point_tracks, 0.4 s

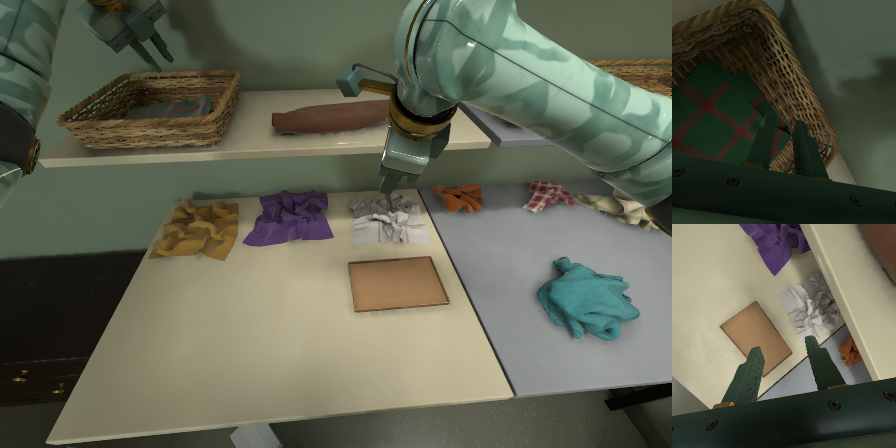R 85 -82 415, -5 32 95, 25 -91 32, 46. L -347 -324 518, -4 19 98, 63 -76 17, 21. Base. Head 6 46. Camera 1409, 0 -70 -72
0: (414.0, 117.8, 0.301)
1: (384.9, 189.4, 0.404)
2: (392.6, 153.7, 0.425)
10: (110.1, -4.5, 0.400)
11: (166.6, 52.0, 0.521)
12: (151.1, 65.6, 0.514)
base: (0.000, 0.000, 0.000)
head: (0.101, 0.800)

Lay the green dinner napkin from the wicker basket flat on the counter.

0: (414.1, 117.8, 0.301)
1: (385.0, 189.4, 0.404)
2: (392.6, 153.8, 0.426)
10: (120.5, 0.0, 0.404)
11: (177.5, 55.3, 0.525)
12: (157.4, 67.6, 0.519)
